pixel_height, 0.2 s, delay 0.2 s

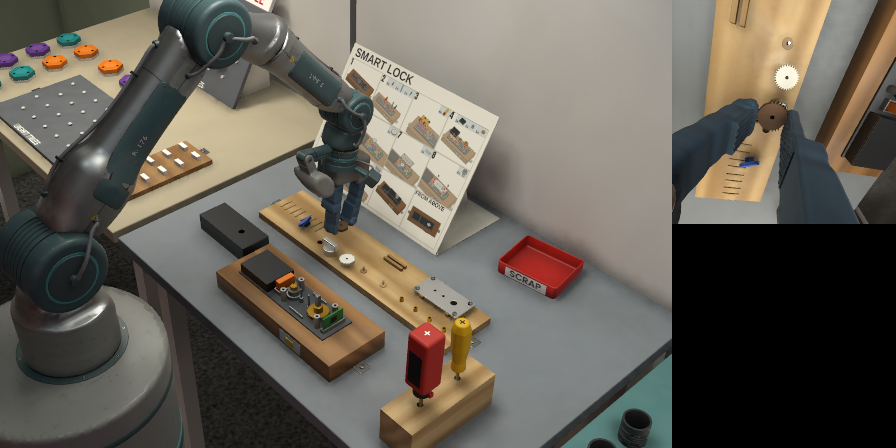R -12 1070 1401, -10 99 -9, -74 -14 -66, 28. Camera 1158, 0 61 80, 100 1 0

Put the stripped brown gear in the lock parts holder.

R341228041501500500472
